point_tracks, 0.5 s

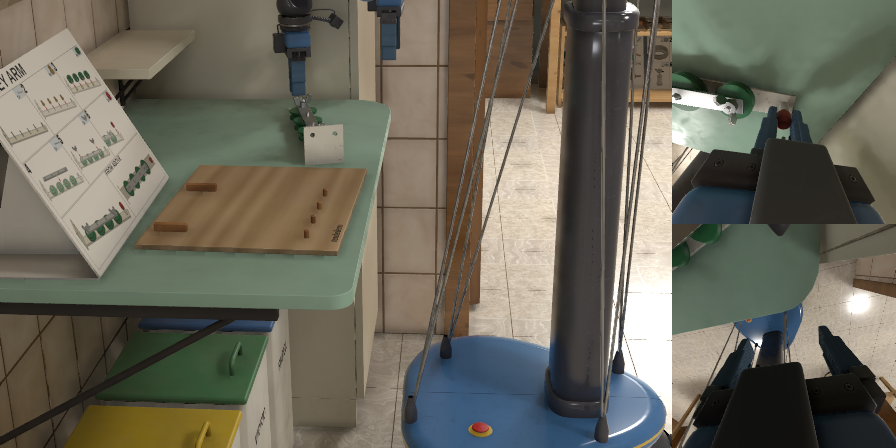R 113 -360 2194, 3 93 36, 13 -36 92, 94. L -80 -283 2225, 2 93 36, -16 -36 92, 21. Base. Camera 597, -2 -93 -36
0: (389.6, -11.7, 2.150)
1: (387.7, 53.6, 2.141)
2: (392.3, 41.8, 2.246)
10: (294.4, 29.3, 2.182)
11: (295.2, 84.5, 2.244)
12: (297.8, 89.2, 2.206)
base: (0.000, 0.000, 0.000)

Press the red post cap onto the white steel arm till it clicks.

0: (389.5, -11.6, 2.150)
1: (387.7, 53.6, 2.141)
2: (392.2, 41.8, 2.246)
10: (295.0, 36.9, 2.188)
11: (296.0, 92.3, 2.246)
12: (298.1, 96.1, 2.217)
